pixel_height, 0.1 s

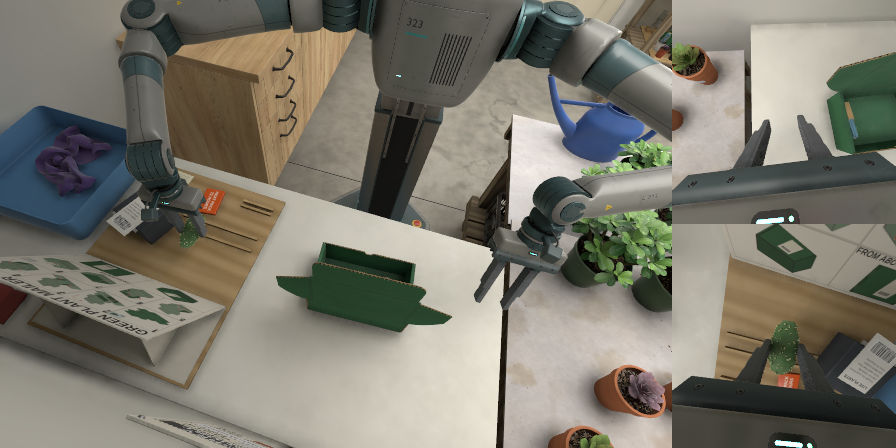R -334 773 452, 0 100 0, -98 0 21, 49. L 386 705 254, -17 90 -39, -97 -9 23, 50. Base. Camera 875, 5 85 53, 100 -5 0

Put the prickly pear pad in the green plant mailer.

R196226120500500500497 L491298170 B500500500
